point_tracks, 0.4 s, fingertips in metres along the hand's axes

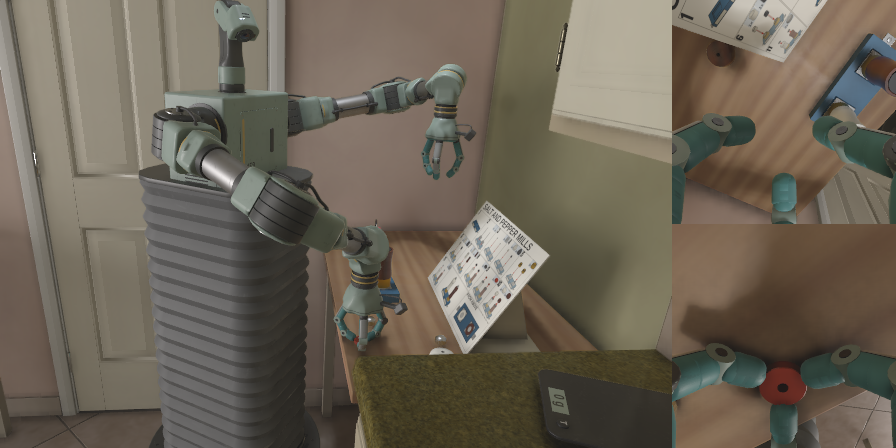R 56 271 1080, -4 95 32, -86 13 -49, 25, tips 0 -21 133, 18 10 133, -18 10 133. L 284 -143 1306, -4 94 33, -39 29 -87, 44, tips 0 30 146, 26 -15 147, -26 -15 146. Base. Camera 605, 4 -94 -33
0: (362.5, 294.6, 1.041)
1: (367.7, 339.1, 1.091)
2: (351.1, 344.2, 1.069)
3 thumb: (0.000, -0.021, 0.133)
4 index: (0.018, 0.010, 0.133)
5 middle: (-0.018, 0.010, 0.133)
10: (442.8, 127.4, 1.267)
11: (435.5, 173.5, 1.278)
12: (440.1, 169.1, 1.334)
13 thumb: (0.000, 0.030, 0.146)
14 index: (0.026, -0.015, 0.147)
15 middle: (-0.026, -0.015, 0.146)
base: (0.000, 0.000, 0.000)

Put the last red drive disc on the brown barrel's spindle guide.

0: (364.0, 285.2, 1.037)
1: (365.7, 331.1, 1.083)
2: (355.2, 334.2, 1.069)
3 thumb: (0.000, -0.017, 0.130)
4 index: (0.010, 0.006, 0.128)
5 middle: (-0.010, 0.006, 0.128)
10: (442.8, 127.4, 1.267)
11: (435.5, 173.6, 1.278)
12: (440.2, 169.1, 1.334)
14 index: (0.026, -0.015, 0.146)
